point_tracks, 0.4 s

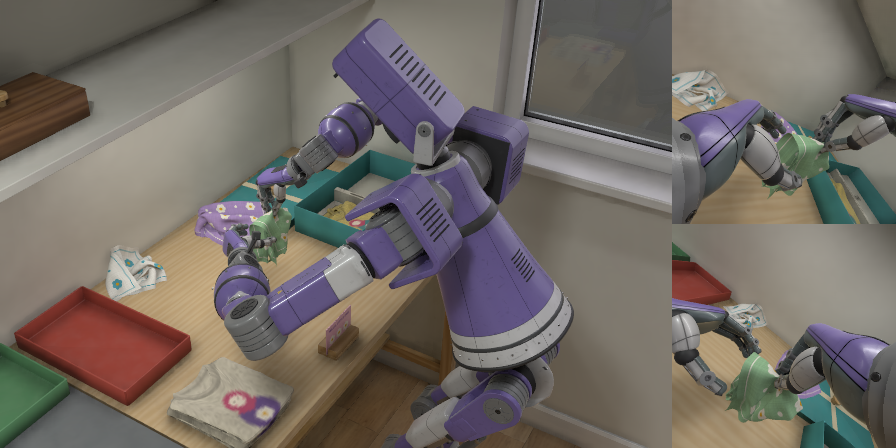R -164 -35 2009, -12 79 59, -90 -34 26, 0, tips 14 35 125, 21 48 125, 6 50 127, -13 47 122. L -190 26 1978, 51 -19 84, 84 30 -45, 69, tips 15 -5 124, 21 -89 125, 4 -89 125, -13 -90 122. Base. Camera 1281, 0 -83 -55
0: (272.0, 168.1, 1.938)
1: (271.9, 210.1, 2.007)
2: (264.7, 207.4, 2.012)
3: (0.014, 0.035, 0.125)
4: (0.021, 0.048, 0.125)
5: (0.006, 0.050, 0.127)
6: (-0.013, 0.047, 0.122)
10: (225.8, 244.0, 1.877)
11: (271.5, 239.3, 1.958)
12: (242.0, 228.1, 1.998)
13: (0.015, -0.005, 0.124)
14: (0.021, -0.089, 0.125)
15: (0.004, -0.089, 0.125)
16: (-0.013, -0.090, 0.122)
base: (0.000, 0.000, 0.000)

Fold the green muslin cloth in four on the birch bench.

3: (0.019, 0.072, 0.108)
4: (0.019, 0.029, 0.116)
5: (0.005, 0.037, 0.120)
6: (-0.013, 0.048, 0.121)
10: (234.5, 239.6, 1.901)
11: (279.4, 235.2, 1.982)
12: (250.0, 224.2, 2.022)
